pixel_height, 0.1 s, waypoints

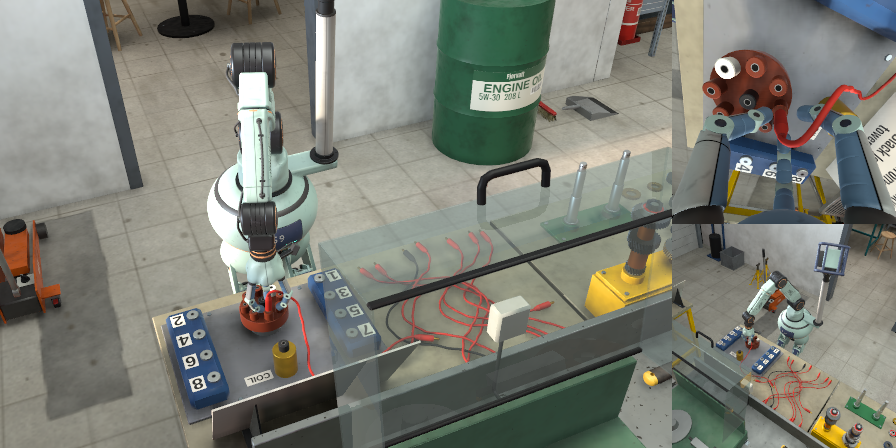R -193 1147 1208, 0 100 0, 21 0 -98, 31, tips 0 -24 147, 21 11 147, -20 12 146. Base. Camera 1280, -2 60 80, 100 3 0

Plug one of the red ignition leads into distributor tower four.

R268301132500500499501t500500500i501499500m500500500 B500500500
